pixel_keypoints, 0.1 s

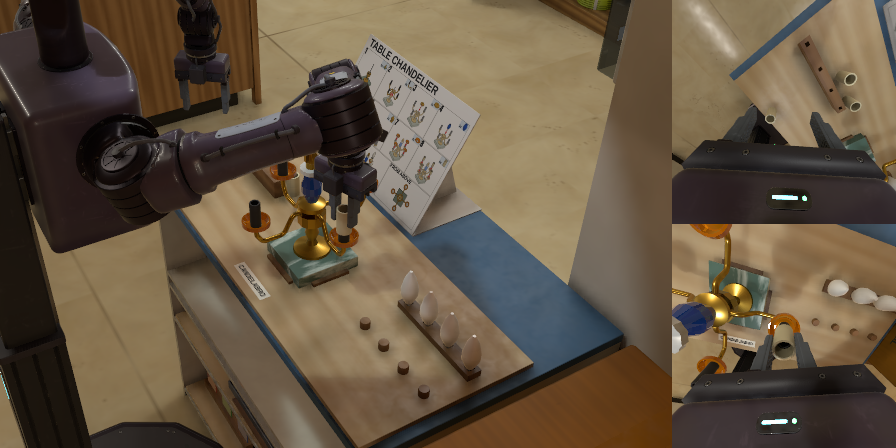R 15 -14 1643, -1 78 62, 77 40 -49, 28. L -286 -262 1946, -1 78 62, 99 11 -12, 78. Base. Camera 2022, 1 -78 -62

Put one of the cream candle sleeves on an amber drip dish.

R508421507503496503511502511 L365249500392325500349319500 B500500500
